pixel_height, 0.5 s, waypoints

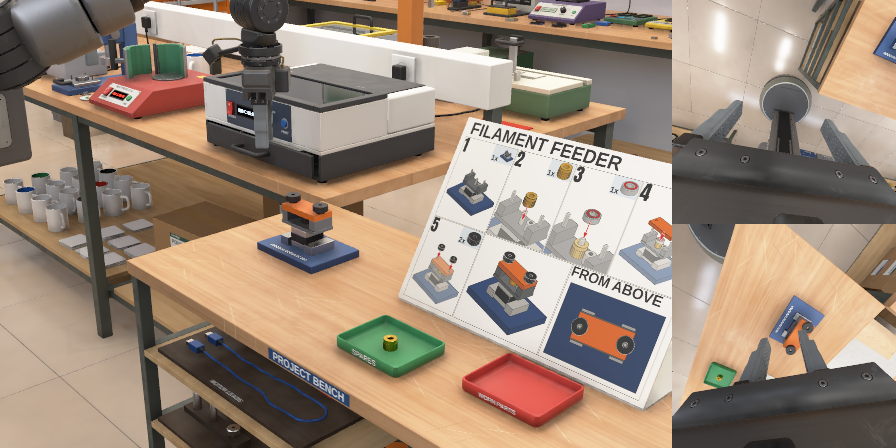R -122 380 1384, 0 100 0, 7 0 100, 40. L -461 263 1510, 0 100 0, 73 0 -68, 110. Base. Camera 596, 0 36 93, 100 1 0

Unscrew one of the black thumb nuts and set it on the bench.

R278145193500635500500 L071053333 B500500500
